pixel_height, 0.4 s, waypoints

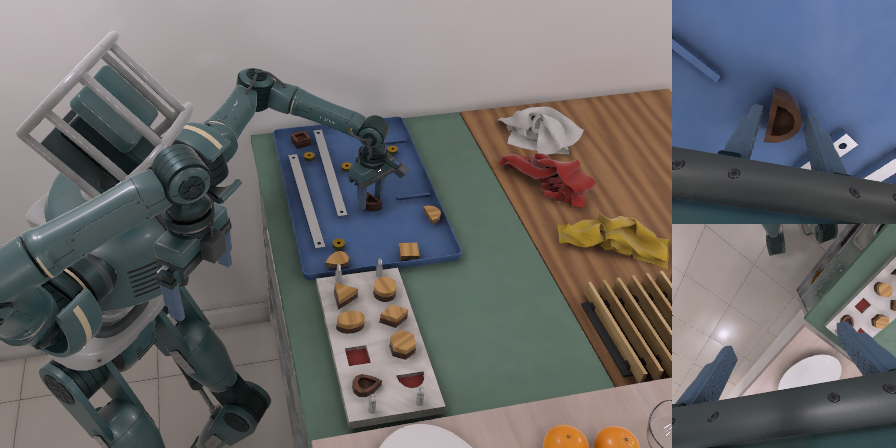R -195 796 728, 0 100 0, 47 0 88, 110. L 93 1210 1399, 0 100 0, -76 0 -65, 46. Base. Camera 1239, 0 68 73, 100 0 0

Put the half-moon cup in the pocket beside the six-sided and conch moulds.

L369198029500500500476 B500500500
